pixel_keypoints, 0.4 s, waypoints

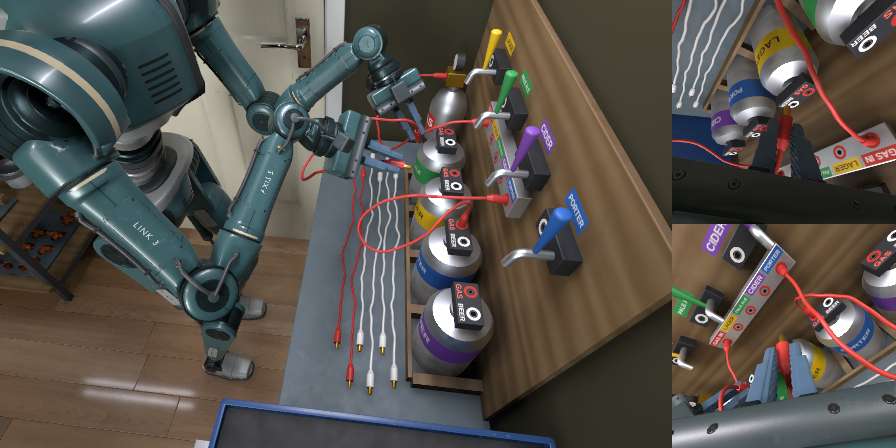R 108 -115 702, 90 26 34, -26 96 -3, 14. L 176 -205 829, 51 80 32, 85 -51 -7, 14. Base. Camera 839, 2 -63 -78

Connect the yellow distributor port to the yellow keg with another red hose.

R540364517591375537590390538 L586309527611380516605385508 B501500500
